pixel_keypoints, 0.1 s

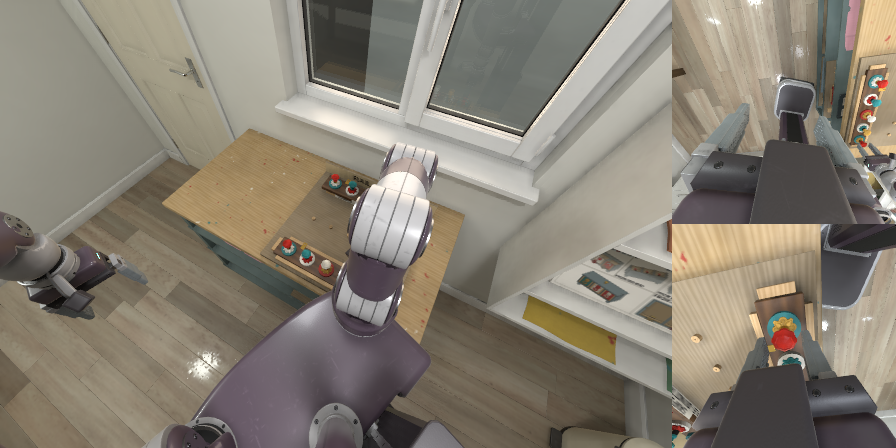R 111 208 845, 0 54 84, -49 73 -47, 48. L -452 142 515, 0 54 84, 73 -57 37, 94. Base. Head -43 57. Camera 923, 0 -54 -84

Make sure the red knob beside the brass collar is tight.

R537560462536569468527595466 L225569499307576500249632500
